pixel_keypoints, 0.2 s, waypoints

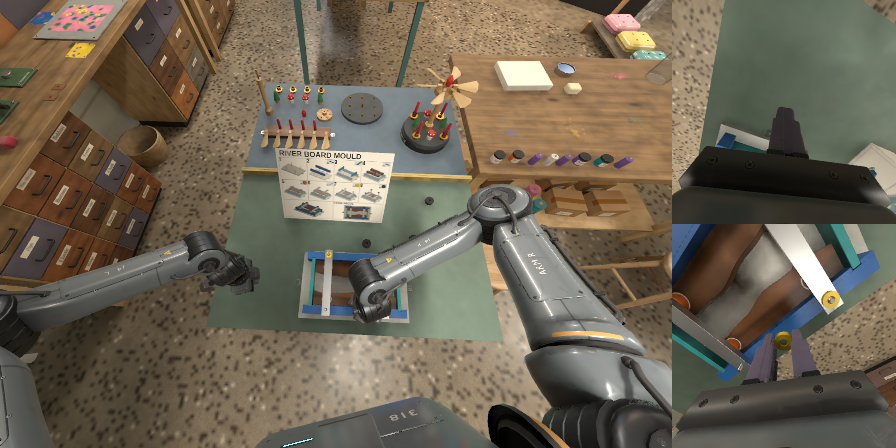R 85 265 709, 0 39 92, 84 50 -21, 23. L -272 188 739, 0 39 92, -21 -90 38, 0. Base. Head -12 67. Camera 1707, 0 -39 -92

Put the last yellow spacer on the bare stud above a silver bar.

R510622487507622485511627492 L403574501417577503417590498 B500500500
